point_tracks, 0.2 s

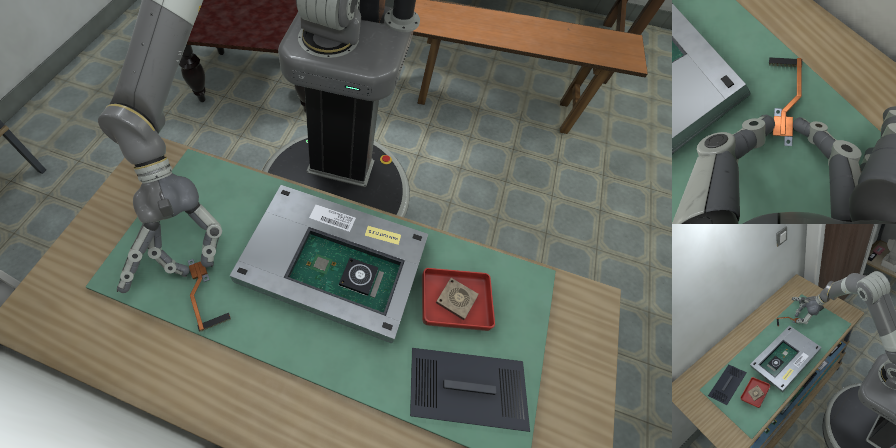R -279 73 829, 25 90 36, -91 34 -22, 24, tips 0 -25 176, 30 124 157, 0 23 178, -30 125 157. Camera 793, 1 -51 -86
0: (168.0, 204.2, 0.786)
1: (203.4, 256.3, 0.834)
2: (181.0, 264.5, 0.824)
3: (0.000, -0.025, 0.176)
4: (0.030, 0.124, 0.157)
5: (0.000, 0.023, 0.178)
6: (-0.030, 0.125, 0.157)

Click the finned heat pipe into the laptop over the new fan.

0: (168.6, 205.7, 0.789)
1: (201.7, 258.3, 0.836)
2: (183.9, 264.9, 0.828)
3: (0.000, -0.019, 0.176)
4: (0.030, 0.125, 0.157)
5: (0.000, 0.018, 0.178)
6: (-0.030, 0.124, 0.157)
